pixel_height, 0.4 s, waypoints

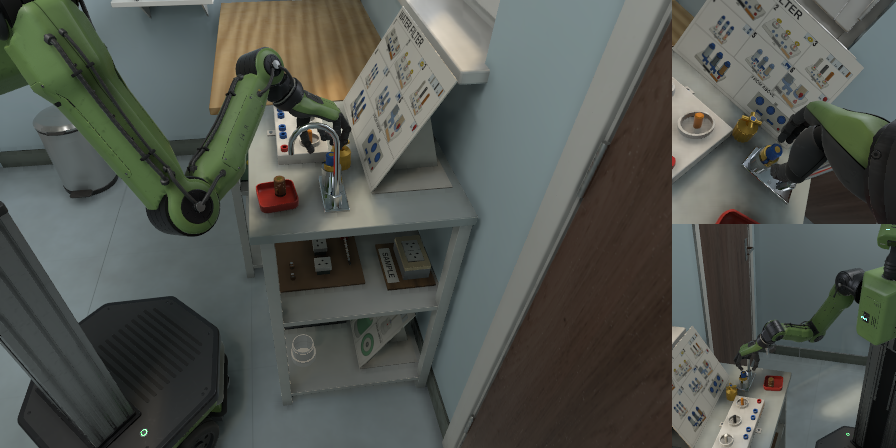R -21 551 837, 8 100 0, 95 -7 30, 40, tips 15 20 124, 23 71 125, 7 80 127, -10 40 66. Base. Camera 664, 1 68 73, 100 -1 0

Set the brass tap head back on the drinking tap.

R330128127485476498518t500490500i500511500m500503498r500500499 B500500500
